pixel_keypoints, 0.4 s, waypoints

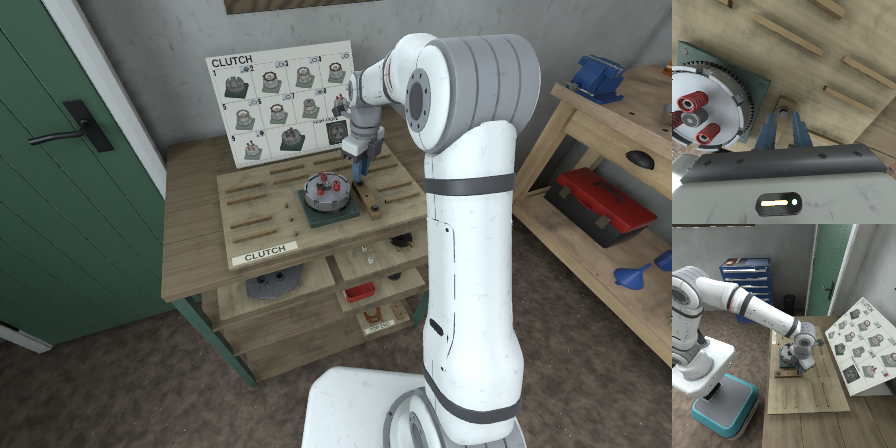R 66 -134 779, 0 66 75, 66 -57 50, 21. Camera 569, 0 -66 -76

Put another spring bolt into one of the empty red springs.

R526375520519437518528426517
